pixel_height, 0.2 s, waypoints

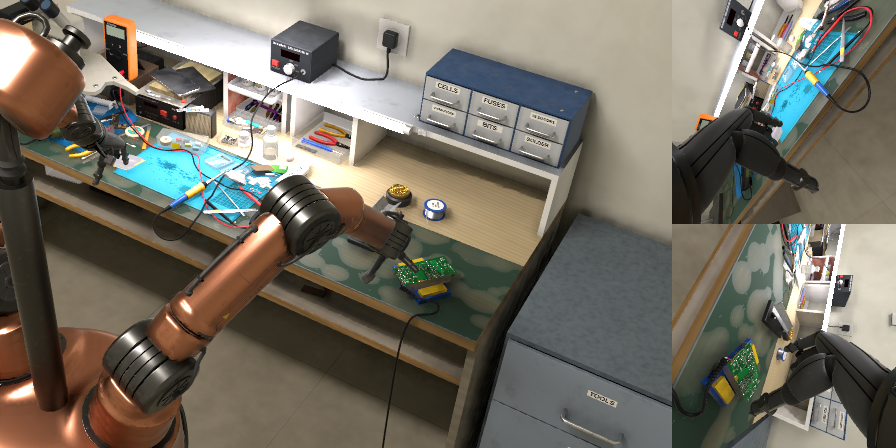R 220 1129 1390, 57 78 26, -41 0 91, 57, tips 13 -9 104, 13 85 105, 5 37 62, -9 34 55. L -408 1113 1598, -14 99 7, -49 -1 -87, 59, tips 13 9 104, 13 -88 104, 5 -37 62, -9 -34 55. Camera 1246, 4 61 79, 100 -7 0

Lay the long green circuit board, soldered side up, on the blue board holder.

R388258131500500500501t500500500i500503499m500500500r500500500 L110170133500500500501t500500500i500500500m500500500r500500500
